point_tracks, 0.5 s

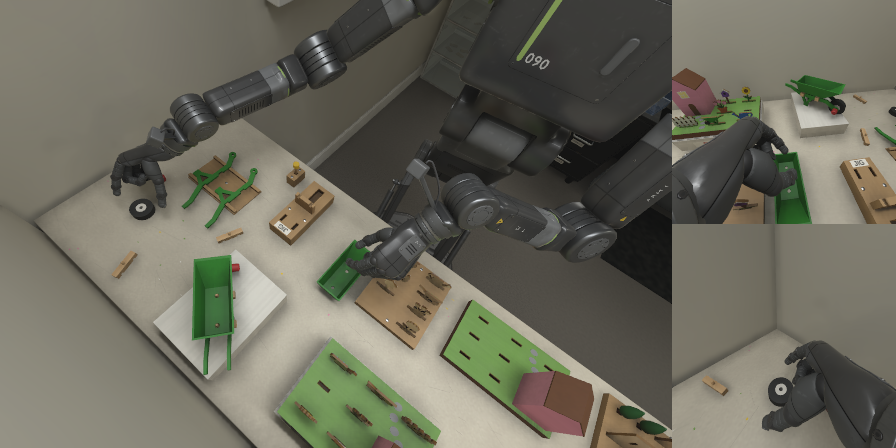R -432 -61 676, -25 87 43, -97 -26 -6, 58, tips 15 -3 125, 15 96 126, 6 43 74, -10 40 66, -21 39 59. L 40 57 596, -60 13 79, 47 -75 48, 13, tips 15 -27 124, 16 -67 126, 6 -43 75, -10 -40 66, -21 -39 60. Base. Camera 1457, 13 -47 -87
0: (137.3, 141.4, 0.625)
1: (156.0, 199.6, 0.678)
2: (120.7, 190.4, 0.674)
3: (0.015, -0.003, 0.125)
4: (0.015, 0.096, 0.126)
5: (0.006, 0.043, 0.074)
6: (-0.010, 0.040, 0.066)
7: (-0.021, 0.039, 0.059)
10: (403.6, 248.4, 0.501)
11: (359.2, 245.7, 0.604)
12: (351.7, 259.4, 0.588)
13: (0.015, -0.027, 0.124)
14: (0.016, -0.067, 0.126)
15: (0.006, -0.043, 0.075)
16: (-0.010, -0.040, 0.066)
17: (-0.021, -0.039, 0.060)
base: (0.000, 0.000, 0.000)

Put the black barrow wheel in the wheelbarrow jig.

0: (130.9, 143.1, 0.636)
1: (152.4, 200.6, 0.685)
2: (117.0, 194.2, 0.681)
4: (0.015, 0.095, 0.126)
7: (-0.022, 0.039, 0.060)
10: (403.5, 248.6, 0.501)
11: (359.2, 245.8, 0.604)
12: (351.7, 259.5, 0.588)
13: (0.015, -0.026, 0.124)
16: (-0.010, -0.040, 0.065)
